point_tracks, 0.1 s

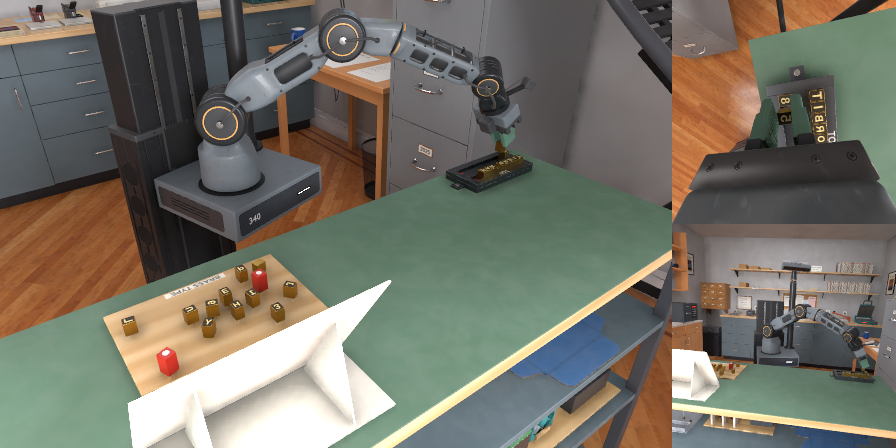R 414 -216 1328, 42 59 69, 58 41 -70, 19. Base. Camera 1442, -2 -86 -51
0: (492.1, 99.5, 1.245)
1: (496.3, 133.5, 1.342)
2: (508.9, 138.2, 1.315)
base: (0.000, 0.000, 0.000)

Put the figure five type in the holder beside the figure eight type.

0: (491.4, 102.1, 1.248)
1: (498.5, 136.9, 1.339)
2: (505.0, 139.3, 1.325)
